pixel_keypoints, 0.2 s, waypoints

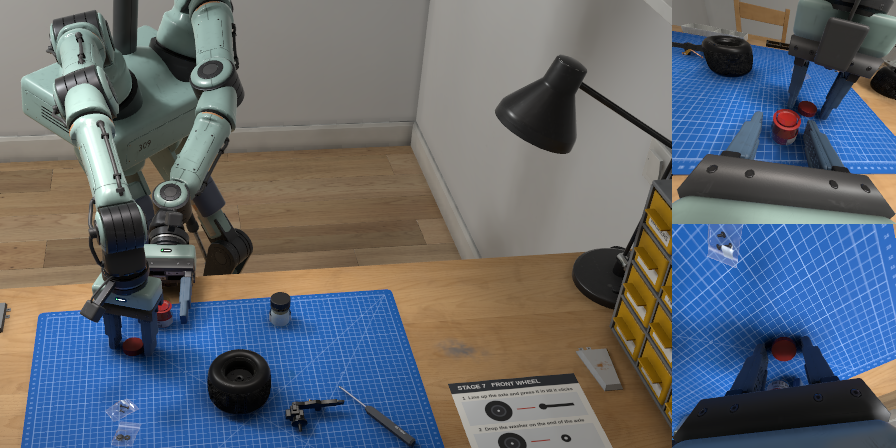R -323 187 1485, -5 81 58, -98 -16 14, 48. L -285 148 1539, 3 82 -56, -100 -1 -7, 58. Camera 1798, 5 -81 -58

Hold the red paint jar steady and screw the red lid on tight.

R291586500315678500279669500 L331541500305632500348632500
